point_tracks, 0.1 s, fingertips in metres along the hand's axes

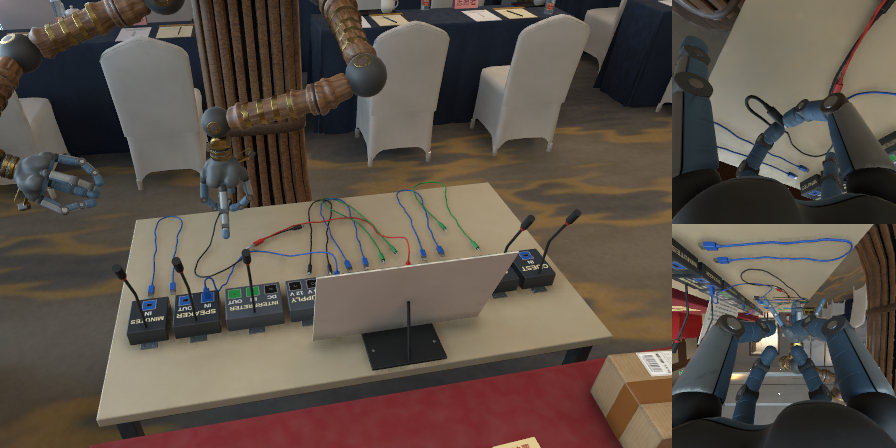R -642 -85 1355, 86 29 42, 20 -95 24, 38, tips 0 -29 179, 28 0 178, 0 29 179, -29 0 179. L -319 -39 1530, 0 83 56, 99 -6 8, 4, tips 0 11 161, 125 0 173, 0 -12 161, -125 0 174. Base. Camera 965, 0 -80 -60
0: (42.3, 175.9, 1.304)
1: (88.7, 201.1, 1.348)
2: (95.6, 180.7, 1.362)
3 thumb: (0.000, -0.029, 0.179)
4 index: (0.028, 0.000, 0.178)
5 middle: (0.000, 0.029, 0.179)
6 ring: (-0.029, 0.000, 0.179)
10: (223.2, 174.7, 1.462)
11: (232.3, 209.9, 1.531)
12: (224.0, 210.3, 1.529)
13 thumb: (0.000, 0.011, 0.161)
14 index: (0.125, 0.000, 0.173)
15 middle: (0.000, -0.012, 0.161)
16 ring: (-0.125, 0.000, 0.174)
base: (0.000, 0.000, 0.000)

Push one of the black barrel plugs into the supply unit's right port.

0: (42.4, 175.9, 1.304)
1: (88.8, 201.1, 1.348)
2: (95.8, 180.7, 1.362)
4 index: (0.028, -0.001, 0.179)
5 middle: (0.000, 0.028, 0.179)
6 ring: (-0.028, 0.000, 0.179)
10: (226.6, 166.4, 1.458)
11: (234.4, 204.8, 1.511)
12: (227.6, 205.1, 1.510)
13 thumb: (0.000, -0.003, 0.149)
14 index: (0.126, 0.000, 0.173)
15 middle: (0.000, 0.011, 0.141)
16 ring: (-0.131, 0.000, 0.170)
